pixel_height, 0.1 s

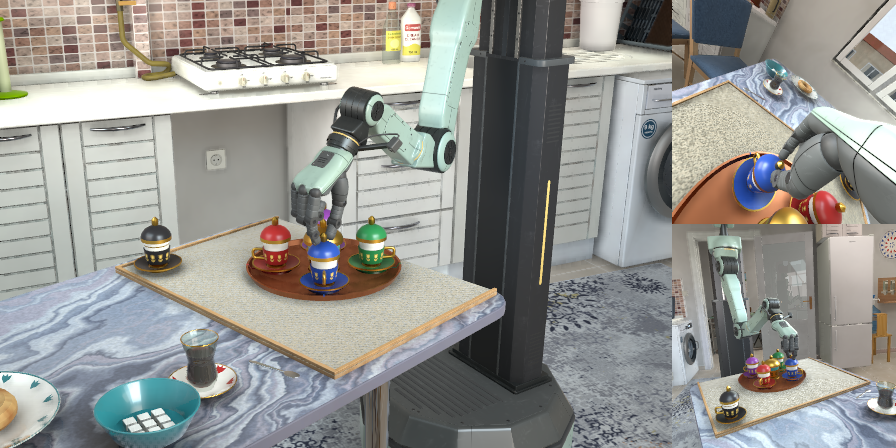R -27 547 1503, -3 100 -3, -69 -4 -72, 9, tips 20 36 148, 21 76 150, 8 52 87, -13 49 79. Base. Camera 671, 0 33 94, 100 0 0

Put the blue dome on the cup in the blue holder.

R321230131500500500499t499500500m499500502r500500500 B500500500
